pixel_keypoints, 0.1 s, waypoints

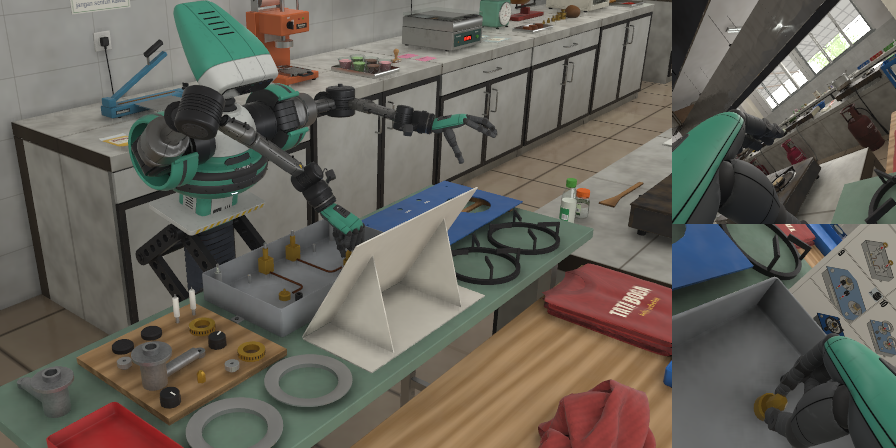R 33 74 1913, 1 92 40, 92 15 -36, 4, tips 16 32 124, 16 58 124, 6 45 62, -10 43 56, -22 42 51. L 391 -215 2125, 69 72 11, -68 58 45, 96, tips 15 12 123, 21 -106 124, 4 -106 125, -13 -107 122, -28 -104 102. Base. Camera 872, 0 -92 -40

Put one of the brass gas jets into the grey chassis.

R513477500511541501516545499t504516496i502491497m500500500r500499500l501499501 L610337500623403500654364500i500500500m500500500 B500499500
